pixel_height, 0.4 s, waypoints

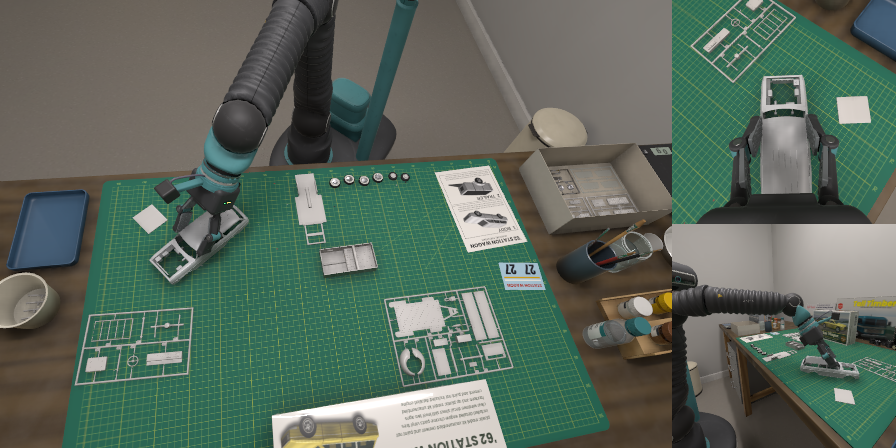R -193 621 282, -40 80 -45, -75 0 66, 55. Camera 674, 10 88 46, 99 -12 0

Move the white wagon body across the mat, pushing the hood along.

R218241052500500499498
